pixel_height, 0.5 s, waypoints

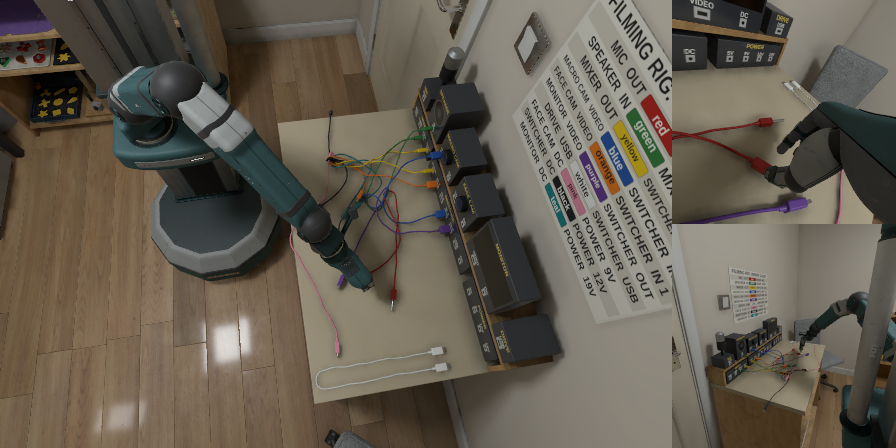R 103 949 250, 23 96 15, 55 0 -84, 11, tips 15 28 124, 15 65 125, 6 44 74. Base. Camera 996, 3 92 38, 100 -4 0

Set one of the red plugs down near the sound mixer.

R366274014500498500499t500501500i500500500m500500501
